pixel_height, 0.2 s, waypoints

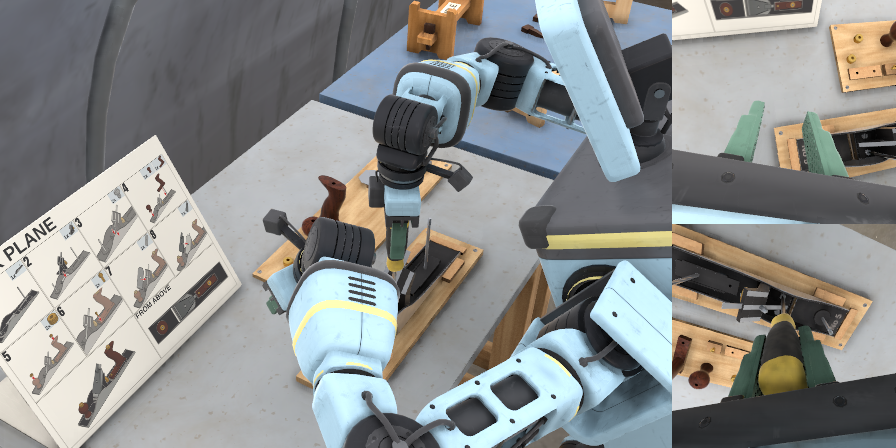R 91 830 975, -1 100 -1, 1 -1 -100, 29. L -68 845 872, -34 82 45, 79 -1 61, 38. Base. Camera 1025, 0 63 78, 100 0 0

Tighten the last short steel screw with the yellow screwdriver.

R395243191500500500471 L287297180 B500500500
